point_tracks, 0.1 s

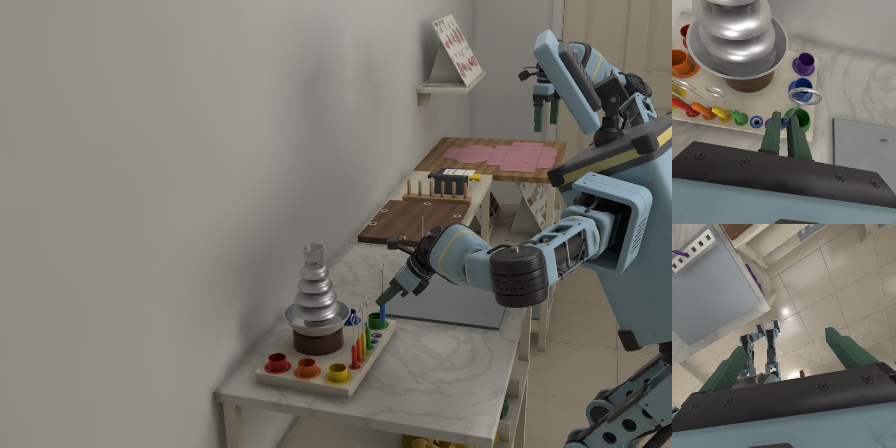R 609 -290 2167, 4 94 33, 58 -29 76, 110. L 111 177 1752, -60 62 50, 39 -32 87, 11. Base. Camera 1676, -4 -94 -34
0: (547.5, 81.3, 2.127)
1: (536.6, 127.2, 2.117)
2: (553.2, 118.9, 2.216)
10: (415.8, 268.0, 1.692)
11: (384.3, 295.7, 1.765)
12: (380.0, 301.0, 1.739)
base: (0.000, 0.000, 0.000)

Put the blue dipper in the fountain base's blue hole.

0: (547.4, 81.4, 2.127)
1: (536.6, 127.3, 2.118)
2: (553.2, 118.9, 2.216)
10: (407.5, 279.4, 1.668)
11: (375.6, 307.2, 1.740)
12: (371.6, 312.2, 1.716)
